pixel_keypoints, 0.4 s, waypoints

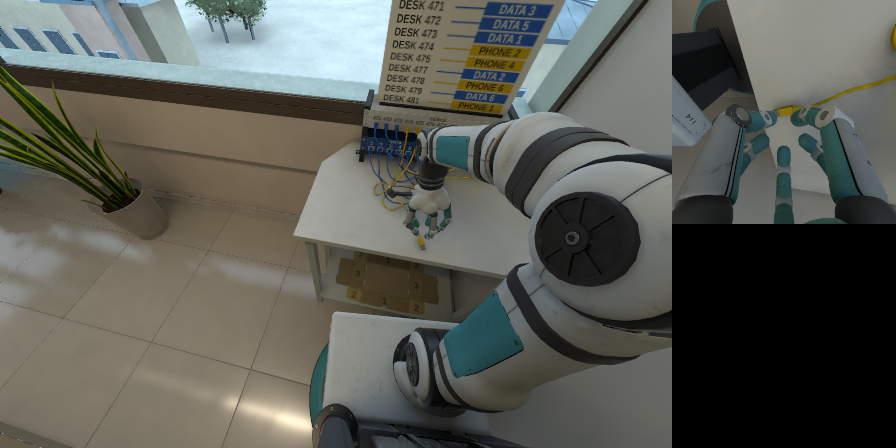R 262 12 659, 16 75 65, 94 -32 13, 38, tips 0 -27 147, 26 -9 146, 16 22 147, -16 22 147, -26 -9 147. Base. Camera 616, 0 -59 -81

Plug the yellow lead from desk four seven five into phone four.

R595455505575503527599509485t500501500i500501500m500500500r500500500l500500500 B500500500
